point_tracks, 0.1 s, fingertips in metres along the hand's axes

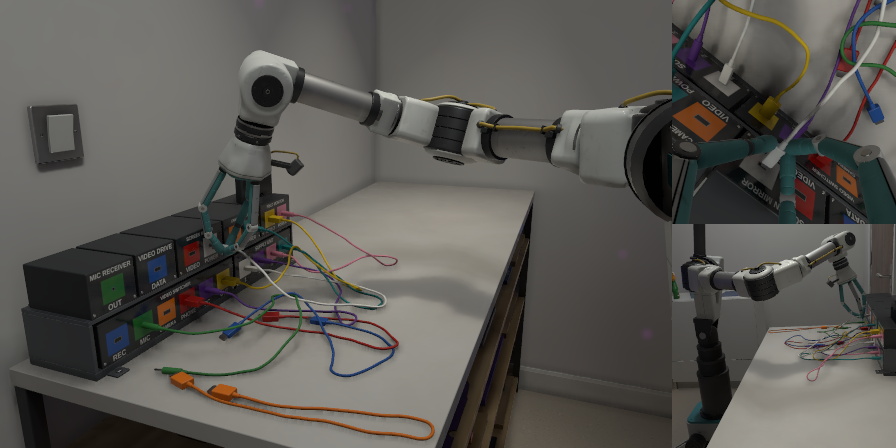R -191 40 941, -29 86 42, -27 34 -90, 6, tips 0 -14 199, 6 4 198, -3 6 198. Base. Camera 393, -1 -97 -25
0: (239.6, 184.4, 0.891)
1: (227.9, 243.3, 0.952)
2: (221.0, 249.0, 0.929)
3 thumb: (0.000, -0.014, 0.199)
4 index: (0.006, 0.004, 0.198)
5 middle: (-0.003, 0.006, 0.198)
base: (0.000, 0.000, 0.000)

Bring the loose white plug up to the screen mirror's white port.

0: (238.4, 184.2, 0.892)
1: (226.0, 243.7, 0.951)
2: (220.7, 248.1, 0.933)
3 thumb: (0.000, -0.005, 0.197)
4 index: (-0.002, -0.001, 0.195)
5 middle: (0.005, -0.003, 0.194)
